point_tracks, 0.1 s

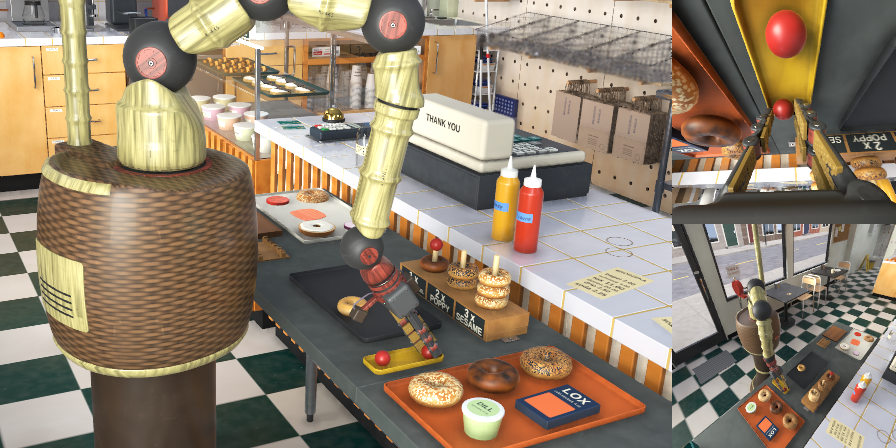R 185 242 1774, 50 72 49, -40 -31 86, 30. Base. Camera 1674, 4 -94 -33
0: (399.4, 302.8, 1.715)
1: (432.8, 348.1, 1.753)
2: (420.8, 337.4, 1.796)
base: (0.000, 0.000, 0.000)

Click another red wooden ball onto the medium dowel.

0: (400.1, 296.6, 1.711)
1: (429.9, 339.0, 1.761)
2: (425.1, 334.8, 1.778)
